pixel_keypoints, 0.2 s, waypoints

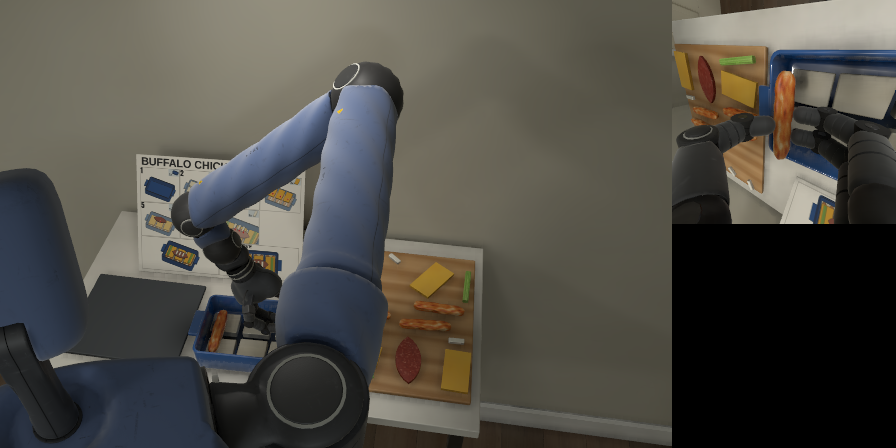R -107 221 1561, 47 67 57, -87 26 41, 19, tips 0 -22 158, 15 20 160, -15 19 160. Camera 1332, -2 -72 -70

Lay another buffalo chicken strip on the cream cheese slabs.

R424604508457652509448655505t500509496i500493497m500493497
